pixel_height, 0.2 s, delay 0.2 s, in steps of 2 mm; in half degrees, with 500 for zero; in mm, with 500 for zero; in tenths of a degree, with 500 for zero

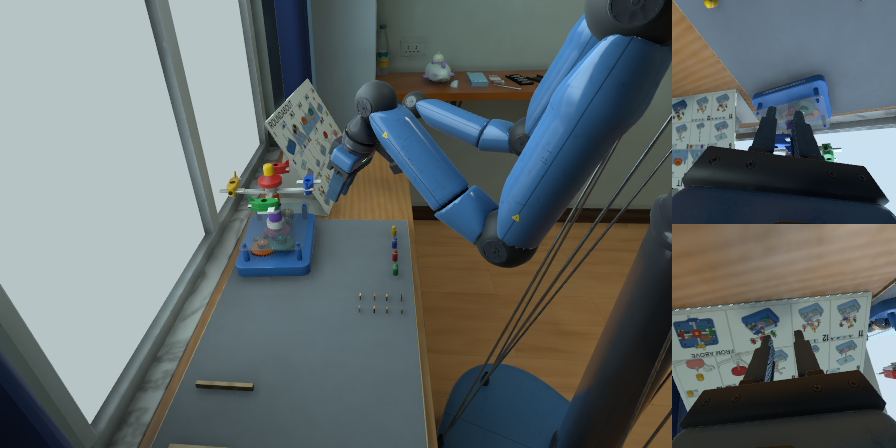R 39 534 1173, -75 66 2, -3 0 -100, 30. L -14 441 791, -34 91 23, -56 0 -83, 24. Base. Camera 1502, -2 55 83, 100 4 0

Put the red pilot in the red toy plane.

R355154484 L371214501499465497500 B500500500
